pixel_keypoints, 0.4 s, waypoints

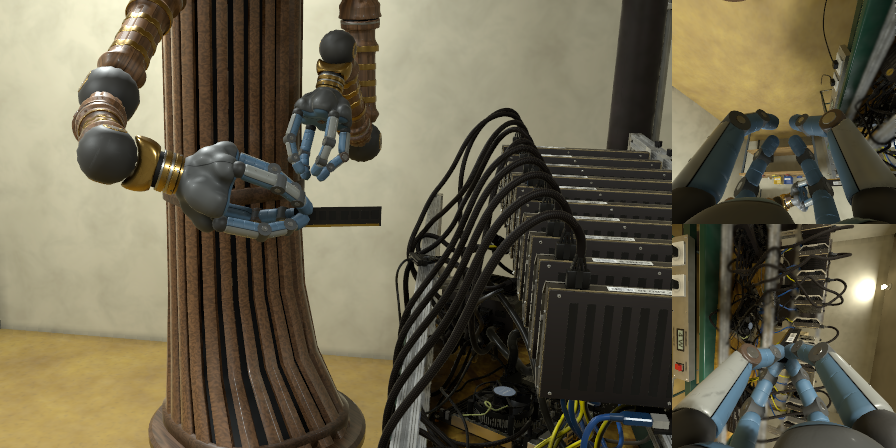R -56 -19 1233, 92 27 27, 37 -46 -81, 2, tips 0 -10 179, 11 0 178, 0 12 179, -13 1 179. L -52 -114 1762, -20 95 -23, 87 28 40, 28, tips 0 24 179, 24 0 179, 0 -24 179, -24 0 179. Camera 1392, 2 -97 -25

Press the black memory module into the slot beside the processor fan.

R385545521459579519463573522t498520487i472502479m507471479r526489483 L485408514483491514466482515i500500500m500500500r500500500
